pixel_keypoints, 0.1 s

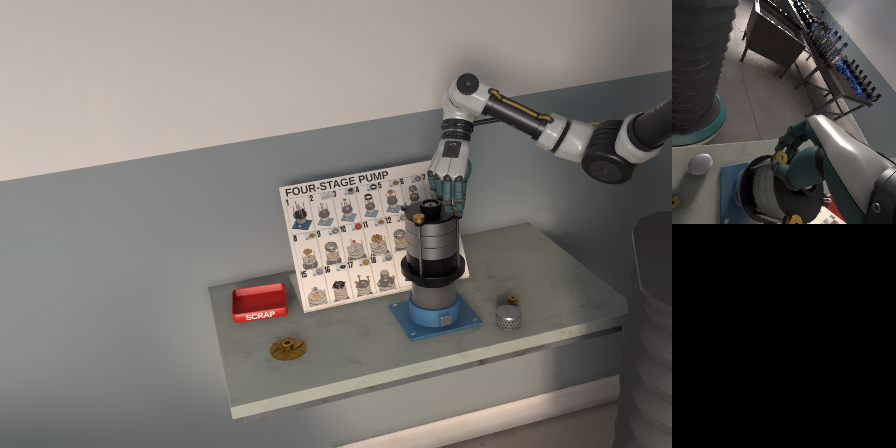R 250 -34 1432, 9 90 43, -39 42 -82, 10, tips 19 34 123, 24 60 125, 5 58 124, -10 43 56, -22 42 51. Base. Camera 880, -9 -90 -43

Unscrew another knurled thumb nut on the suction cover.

R619392499620471496618477502t500525489i498487496m500491496r500500500l500500500 B500500500
